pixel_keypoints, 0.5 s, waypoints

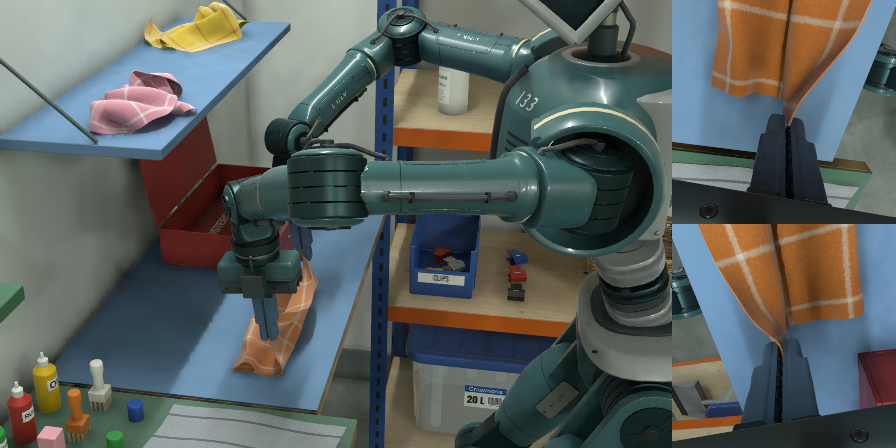R -55 50 1601, 11 91 41, -98 3 20, 2. L -98 156 1370, 10 91 40, 98 -2 -21, 2. Base. Camera 799, 0 -91 -42

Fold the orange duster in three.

R420468513451555509441559509 L378570518414672511404675511 B500500500
